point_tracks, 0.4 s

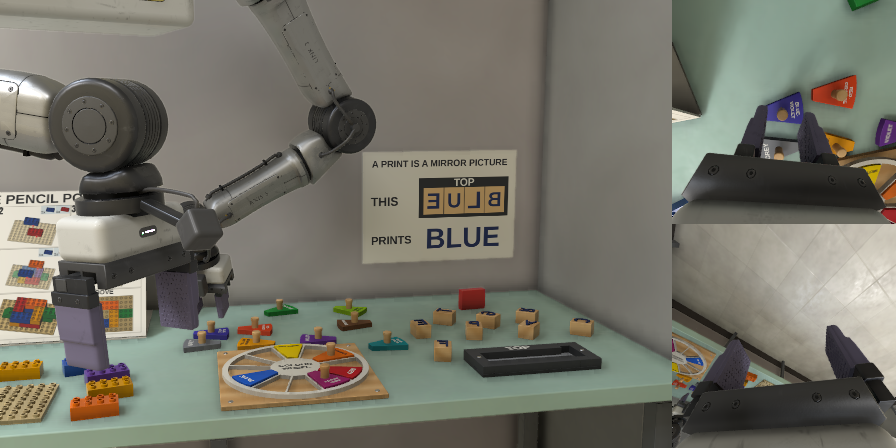R -168 90 607, 7 98 17, -50 18 -85, 94. L -234 154 1345, 7 86 51, 99 2 -17, 40. Base. Camera 413, -1 -99 -15
0: (118.0, 188.9, 0.587)
1: (181.0, 311.5, 0.655)
2: (80.7, 353.1, 0.559)
10: (198.3, 251.4, 1.284)
11: (224.3, 306.3, 1.340)
12: (193.6, 304.9, 1.350)
base: (0.000, 0.000, 0.000)

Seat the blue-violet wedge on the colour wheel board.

10: (199.3, 262.7, 1.293)
11: (221.5, 316.5, 1.350)
12: (198.1, 315.5, 1.358)
